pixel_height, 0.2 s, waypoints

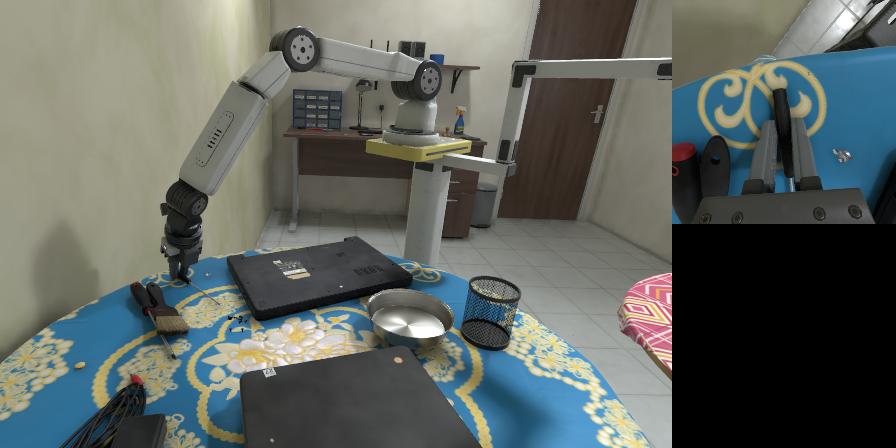R -318 385 722, -27 93 26, 68 0 73, 12. Camera 401, 1 34 94, 100 -4 0

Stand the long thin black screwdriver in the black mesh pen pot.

R177264031500500500488
